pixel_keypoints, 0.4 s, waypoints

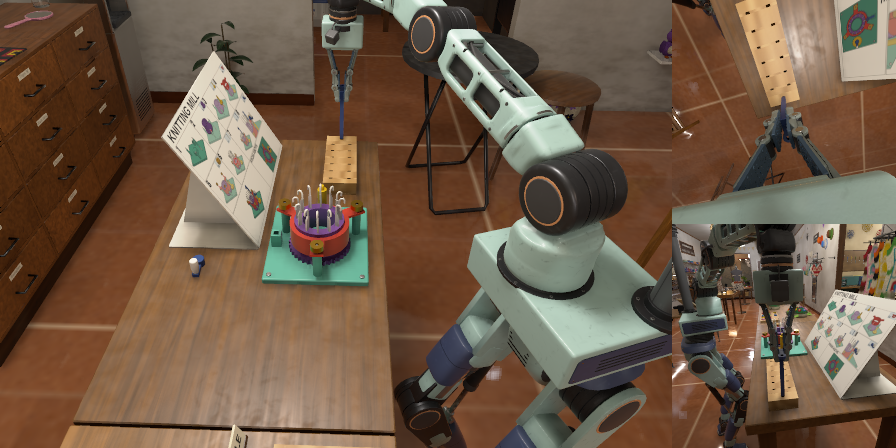R 15 -332 1281, 0 78 63, -100 -3 3, 9. Base. Camera 1573, 0 -78 -63

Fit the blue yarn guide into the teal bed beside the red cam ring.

R499220445502296448494294450
